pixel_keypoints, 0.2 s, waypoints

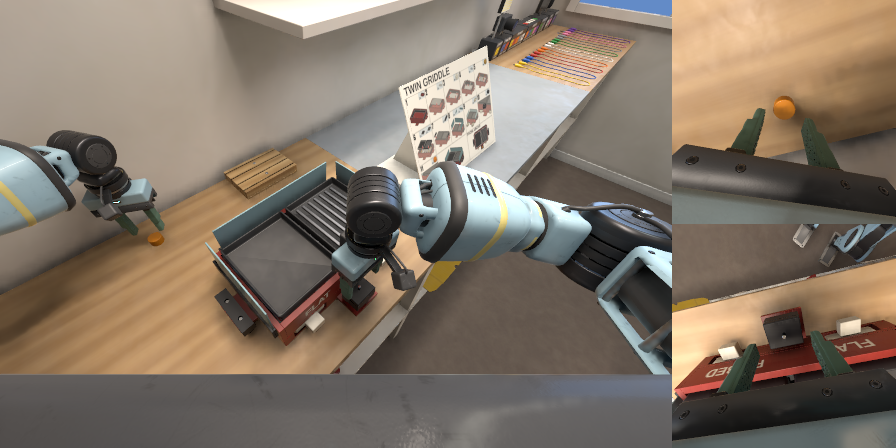R 47 104 512, -1 63 77, -71 54 -45, 66. L -448 7 639, 0 64 77, -97 19 -16, 48. Base. Head 0 50. Camera 549, 0 -64 -77

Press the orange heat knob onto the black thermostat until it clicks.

R530525501 L284459527299516523329508523 B500500500 E500500
